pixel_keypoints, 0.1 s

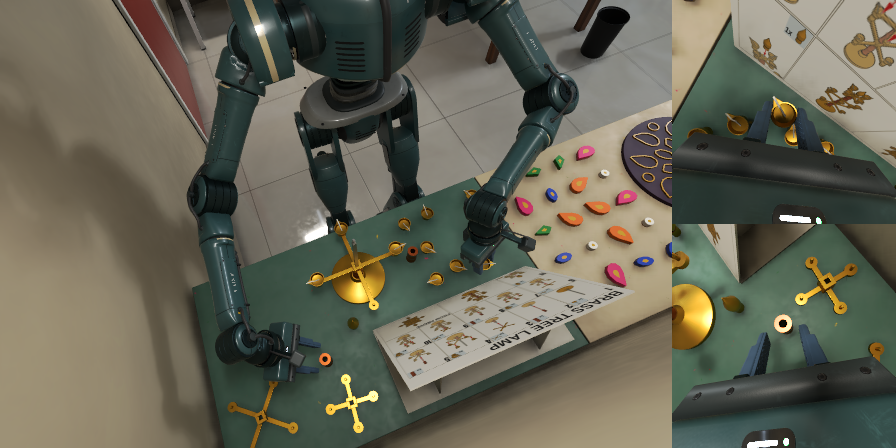R -50 296 804, 62 37 69, -5 90 -44, 41. L 354 94 870, 28 59 75, -71 66 -25, 32. Base. Camera 913, -9 -44 -89

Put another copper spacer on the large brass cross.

R437686500 L637522463632571471638564460 B500500500
